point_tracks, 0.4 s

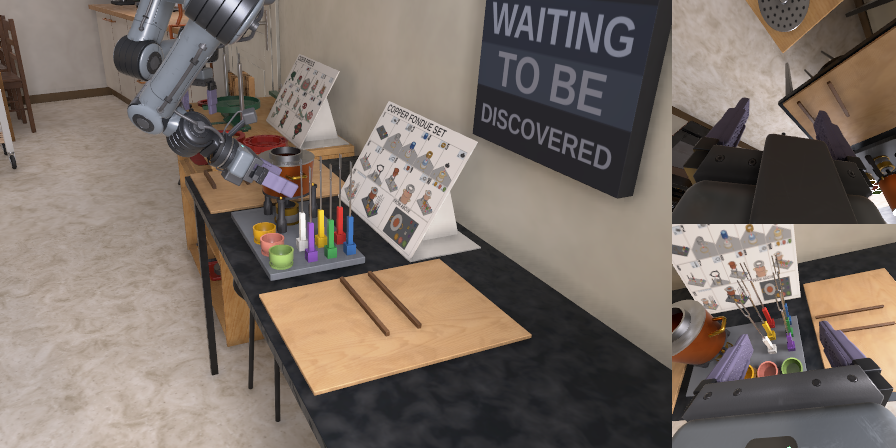R -111 -88 1220, 77 37 52, 39 38 -84, 94. L -424 -359 1854, -1 91 41, 90 19 -40, 94. Base. Camera 633, 1 -91 -41
0: (229.8, 154.2, 1.157)
1: (272.1, 171.1, 1.268)
2: (289.5, 189.1, 1.172)
10: (194.3, 67.3, 1.805)
11: (212.9, 108.9, 1.831)
12: (183.2, 104.9, 1.877)
base: (0.000, 0.000, 0.000)

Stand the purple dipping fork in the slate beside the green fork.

done
